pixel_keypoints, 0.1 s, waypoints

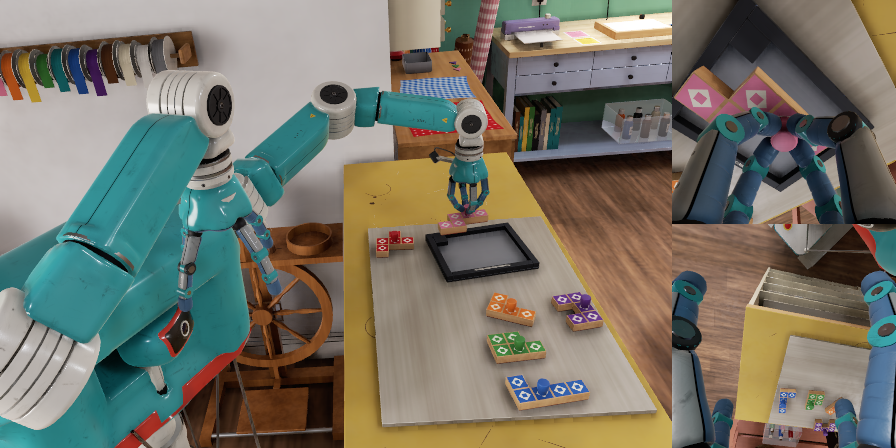R -133 56 705, 9 86 51, 56 -47 69, 126, tips 0 -73 123, 72 0 123, 0 72 123, -72 0 123. L 302 -40 1306, 9 86 51, -10 -50 86, 13, tips 0 12 122, 12 0 122, 0 -14 122, -14 0 122. Base. Camera 770, -9 -86 -51

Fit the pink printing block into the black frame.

R374439499350616499430524499 L631404513628471508630477516t500487492i479500486m500521487r521500487 B500500500
